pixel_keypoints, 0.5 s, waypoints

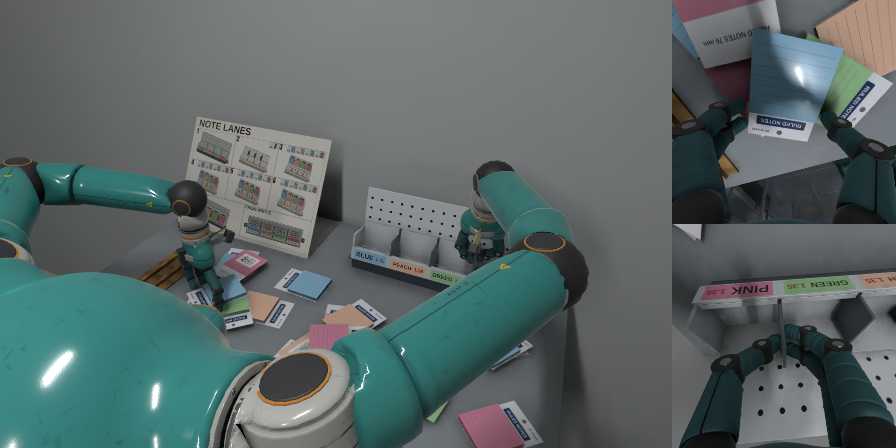R 305 68 981, 10 62 78, -90 -27 33, 0, tips 0 -9 144, 12 6 146, -12 6 146. L -280 150 983, 1 84 54, 64 41 -65, 82, tips 0 50 146, 12 -49 147, -12 -49 147. Base. Camera 690, -1 -84 -54

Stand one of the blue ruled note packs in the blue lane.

R646502504642554504633550504t500518490i500486494m500484492 L362534500382619500361584500t500500500i500500500m500500500
